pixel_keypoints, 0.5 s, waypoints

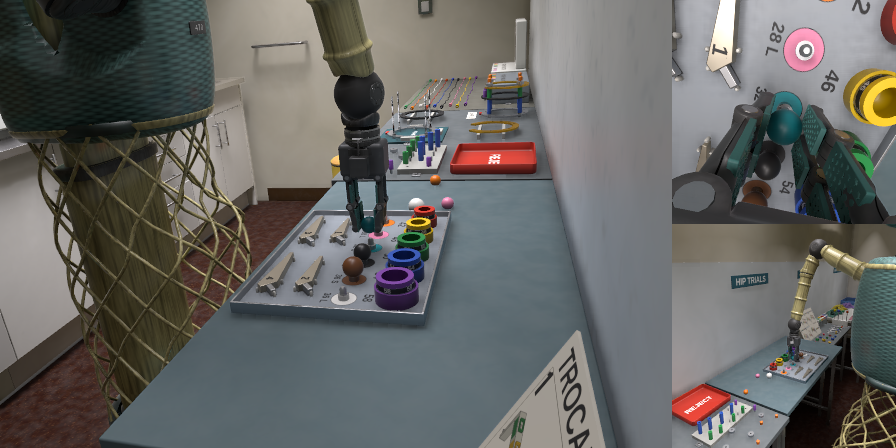R 61 -10 1031, 9 93 35, 96 1 -28, 28. Base. Camera 431, -9 -93 -35

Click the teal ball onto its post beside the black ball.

R528414508527505504537506512 B500500500
